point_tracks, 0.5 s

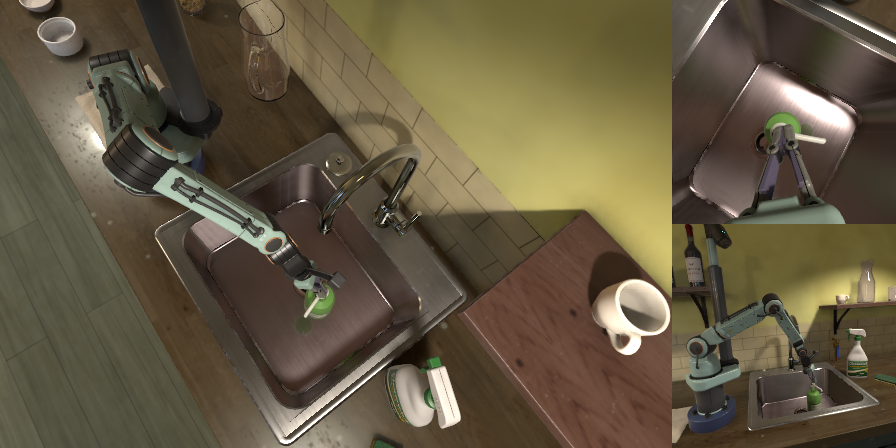R -32 143 827, 31 50 81, -17 87 -47, 0. Camera 847, 10 -37 -92
0: (298.4, 266.8, 0.731)
1: (321.1, 285.3, 0.832)
2: (319.4, 294.1, 0.823)

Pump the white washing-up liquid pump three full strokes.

0: (297.7, 270.0, 0.756)
1: (319.8, 287.6, 0.858)
2: (318.1, 296.2, 0.848)
